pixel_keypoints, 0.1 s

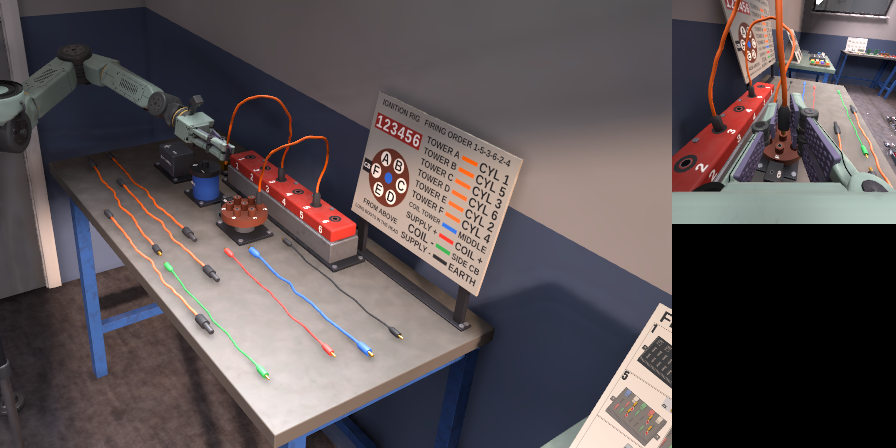R -278 -188 1723, 72 51 -47, -65 27 -71, 14. Base. Camera 909, 7 -87 -50

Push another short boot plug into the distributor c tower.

R355373491391399492385403497 B500500500
